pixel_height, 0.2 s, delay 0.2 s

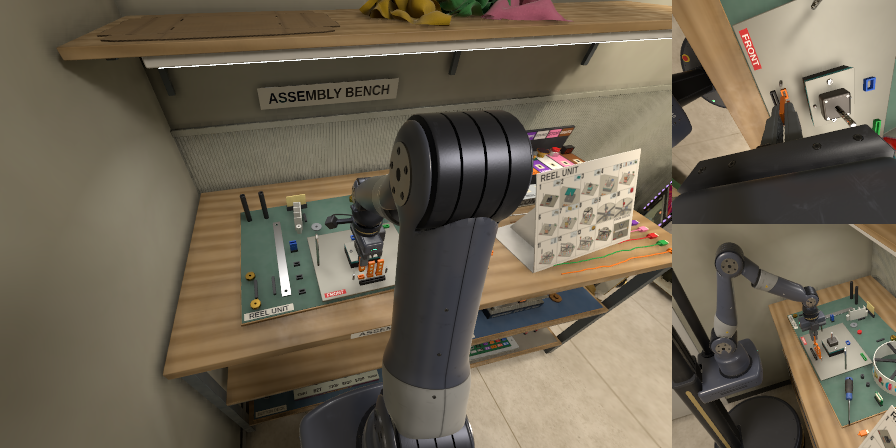R 72 581 459, -1 100 0, -25 0 97, 6. Base. Camera 688, 0 70 72, 100 0 0

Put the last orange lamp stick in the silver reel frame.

R362262093500500499494 B500500500
